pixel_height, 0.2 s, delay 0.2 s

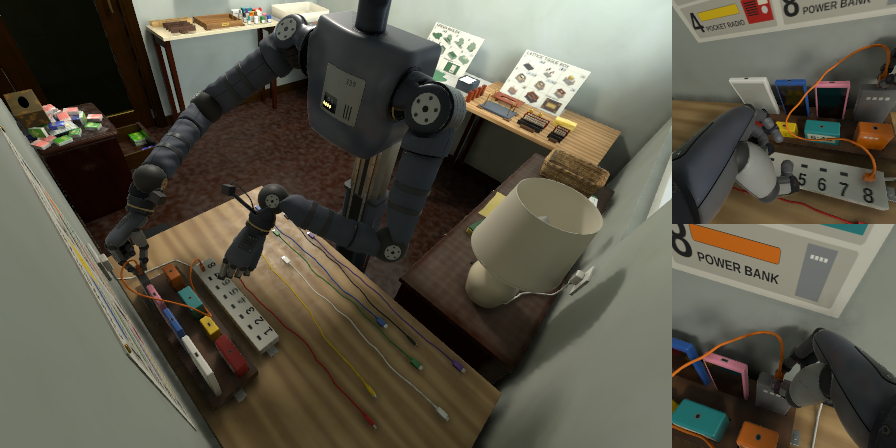R -411 702 466, 25 89 -37, -73 -8 -68, 0, tips 17 37 124, 17 54 126, 7 45 62, -10 43 56, -22 42 51. L -194 696 481, -37 93 8, 21 0 98, 15, tips 17 -26 107, 17 -68 108, 7 -43 74, -10 -40 66, -21 -39 59. Base. Camera 856, 9 72 69, 99 -12 0

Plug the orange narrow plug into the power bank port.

R139269140502500499500t502525489i504473486m500500500r500500500l500500500 L226267159500500500501t500500500m500499500r500500500l500500500 B500500500
